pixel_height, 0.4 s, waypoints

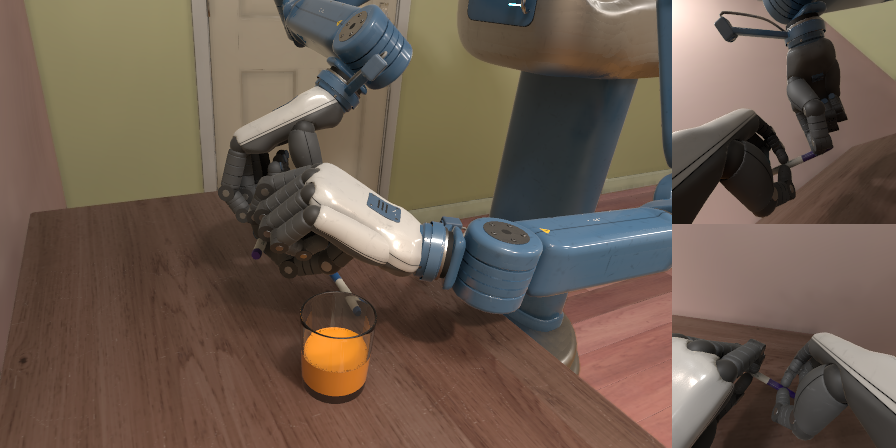R -72 299 580, 0 95 -30, -100 0 0, 0, tips 25 53 154, 26 78 157, 9 64 89, -14 61 79, -32 59 72. L -79 284 512, -84 53 15, 53 85 -5, 0, tips 23 -52 155, 27 -76 158, 9 -64 89, -14 -61 80, -31 -60 72. Camera 394, 3 44 90, 100 -6 0

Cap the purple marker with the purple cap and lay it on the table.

R268227094500500500500t501506498i502490493m500500501r500500501l501500500 L256241110499500499500t500503500i500499500m500500500r499500500l501500500
